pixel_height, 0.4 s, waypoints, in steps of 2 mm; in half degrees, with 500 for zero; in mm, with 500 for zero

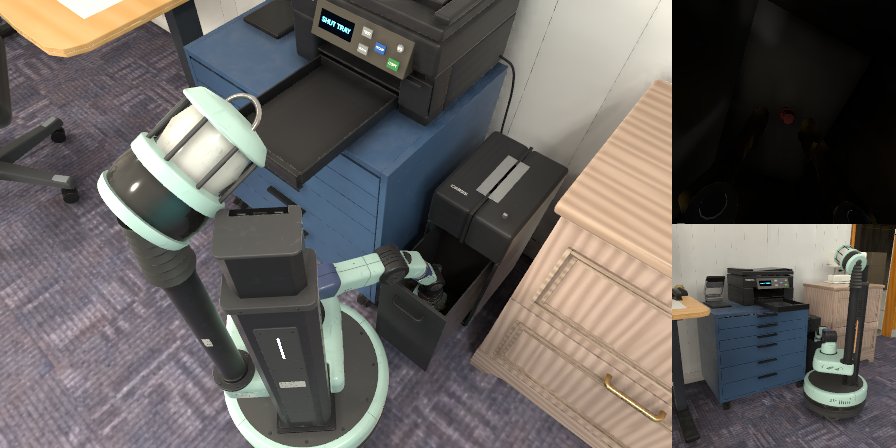R 246 1284 600, 10 99 8, 83 -4 -56, 40. Camera 1388, -2 81 58, 100 2 0

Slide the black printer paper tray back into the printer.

R432293101
